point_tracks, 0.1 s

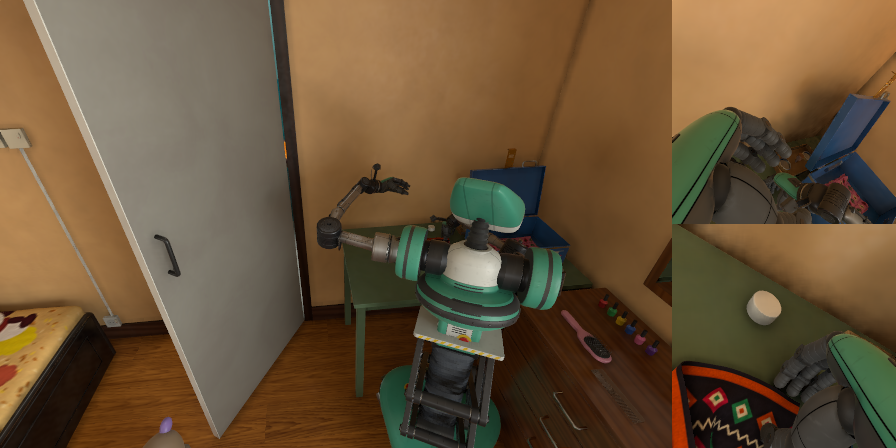R 579 75 1820, 2 84 54, 17 -53 83, 35, tips 15 22 124, 21 72 125, 4 72 125, -12 72 122, -28 74 109. L 325 -159 1574, 92 40 -2, -25 53 -81, 50, tips 15 -14 124, 21 -79 125, 4 -79 125, -13 -80 122, -27 -82 109. Base. Camera 1080, -3 -84 -54
0: (446.8, 217.8, 1.756)
1: (443.9, 239.9, 1.797)
2: (442.9, 234.1, 1.843)
3: (0.015, 0.022, 0.124)
4: (0.021, 0.072, 0.125)
5: (0.004, 0.072, 0.125)
6: (-0.012, 0.072, 0.122)
7: (-0.028, 0.074, 0.109)
10: (381.5, 178.4, 1.577)
11: (404.8, 192.0, 1.546)
12: (406.0, 185.2, 1.603)
13: (0.015, -0.014, 0.124)
14: (0.021, -0.079, 0.125)
15: (0.004, -0.079, 0.125)
16: (-0.013, -0.080, 0.122)
17: (-0.027, -0.082, 0.109)
base: (0.000, 0.000, 0.000)

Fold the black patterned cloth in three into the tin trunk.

0: (446.6, 218.6, 1.759)
1: (443.7, 240.7, 1.800)
2: (442.7, 234.9, 1.846)
4: (0.020, 0.072, 0.125)
5: (0.004, 0.072, 0.126)
6: (-0.012, 0.072, 0.121)
10: (381.5, 178.4, 1.579)
11: (404.8, 192.0, 1.547)
12: (406.0, 185.2, 1.604)
13: (0.015, -0.014, 0.125)
14: (0.021, -0.079, 0.126)
17: (-0.027, -0.082, 0.110)
